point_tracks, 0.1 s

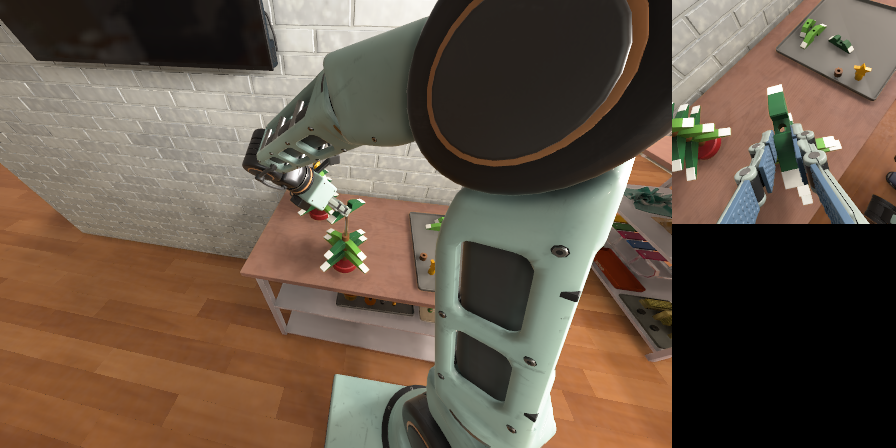R 13 -45 619, 46 25 85, 68 52 -52, 20. Base. Camera 687, 0 -71 -71
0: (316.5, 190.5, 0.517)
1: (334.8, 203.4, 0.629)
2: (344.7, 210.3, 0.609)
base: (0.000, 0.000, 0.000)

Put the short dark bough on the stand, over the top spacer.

0: (316.6, 191.9, 0.520)
1: (337.2, 206.2, 0.627)
2: (342.1, 209.6, 0.617)
